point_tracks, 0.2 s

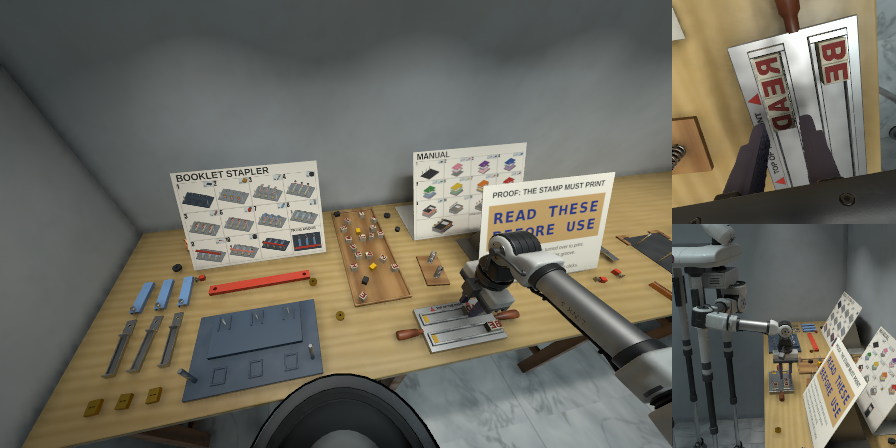R 343 211 607, 0 73 68, 17 67 -72, 28. Base. Camera 1423, 0 -73 -69
0: (488.7, 278.5, 0.525)
1: (462.8, 296.7, 0.624)
2: (473.5, 313.8, 0.590)
base: (0.000, 0.000, 0.000)

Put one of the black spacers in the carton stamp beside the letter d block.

0: (480.5, 273.6, 0.524)
1: (456.2, 292.3, 0.624)
2: (465.7, 309.4, 0.589)
